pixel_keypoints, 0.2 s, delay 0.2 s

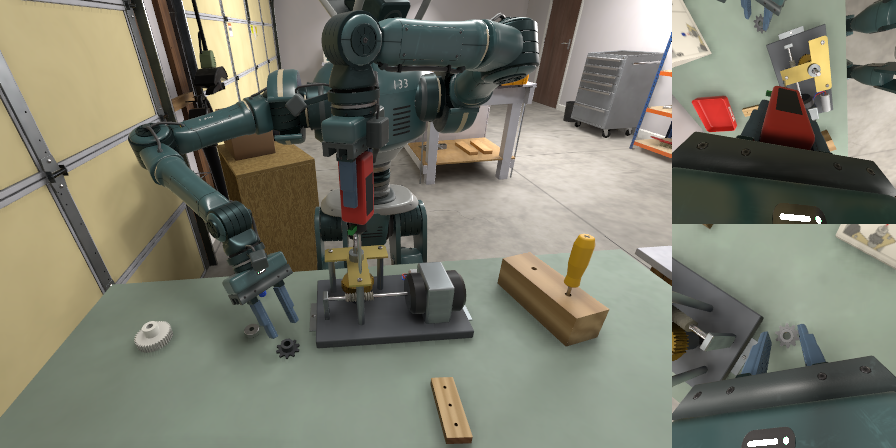R -99 183 626, 43 90 11, -69 40 -61, 38. L 34 -49 530, 7 87 49, 47 -46 75, 42. Base. Camera 526, -6 -87 -49

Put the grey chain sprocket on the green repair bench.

R416561500 L516343525527449515513468531 B500500500
